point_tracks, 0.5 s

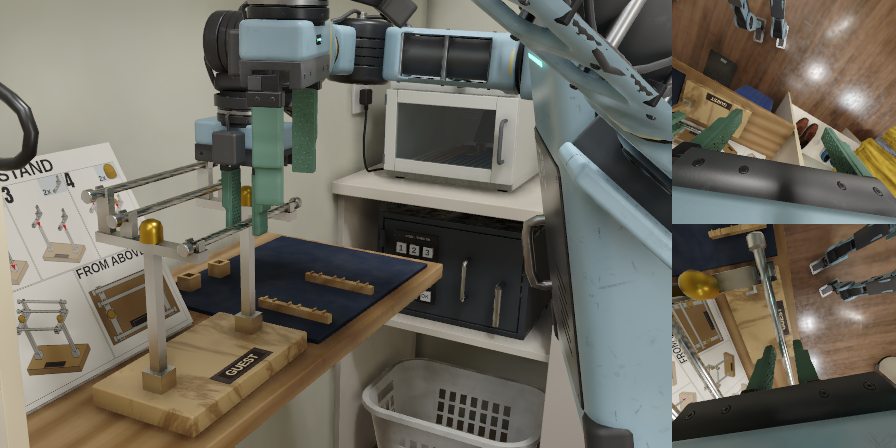R -106 -2 883, -2 96 27, 90 14 -42, 26. L -39 -42 609, -2 96 28, -17 27 -95, 110. Base. Camera 462, 2 -96 -28
0: (244.2, 120.6, 0.851)
1: (229.6, 218.7, 0.893)
2: (262.2, 224.0, 0.874)
10: (287.3, 19.9, 0.576)
11: (266.7, 189.3, 0.548)
12: (304.1, 156.7, 0.671)
base: (0.000, 0.000, 0.000)

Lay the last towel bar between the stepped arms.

0: (246.6, 92.5, 0.848)
1: (226.8, 191.5, 0.894)
2: (270.0, 197.7, 0.868)
10: (287.1, 20.3, 0.576)
11: (266.5, 189.7, 0.548)
12: (304.0, 157.1, 0.671)
